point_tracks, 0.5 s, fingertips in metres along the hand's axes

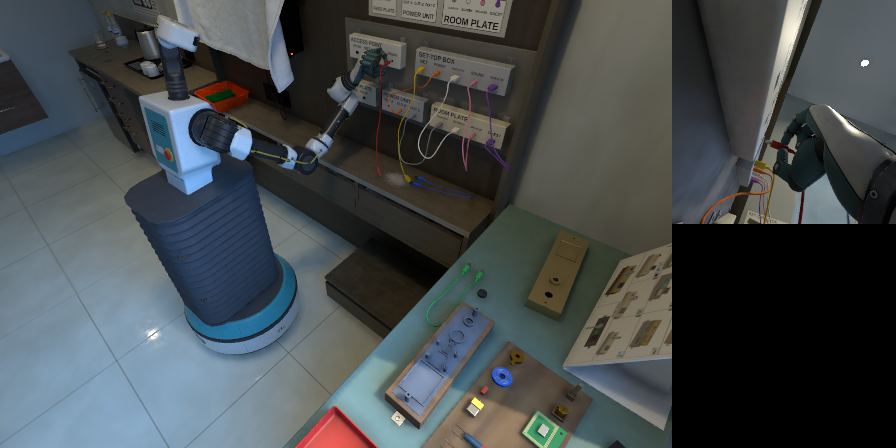R 181 -555 1263, 91 21 -36, -11 -70 -70, 1, tips 18 34 106, 20 54 108, 6 45 63, -11 43 56, -22 42 51. Base. Camera 1643, -7 -73 -68
0: (355.1, 60.5, 1.307)
1: (387.3, 65.4, 1.271)
2: (387.2, 59.4, 1.256)
3 thumb: (0.018, 0.034, 0.106)
4 index: (0.020, 0.054, 0.108)
5 middle: (0.006, 0.045, 0.063)
6 ring: (-0.011, 0.043, 0.056)
7 little: (-0.022, 0.042, 0.051)
base: (0.000, 0.000, 0.000)

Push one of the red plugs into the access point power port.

0: (356.0, 59.5, 1.311)
1: (387.6, 65.2, 1.272)
2: (387.7, 59.3, 1.259)
3 thumb: (0.018, 0.037, 0.104)
4 index: (0.021, 0.047, 0.103)
6 ring: (-0.011, 0.043, 0.055)
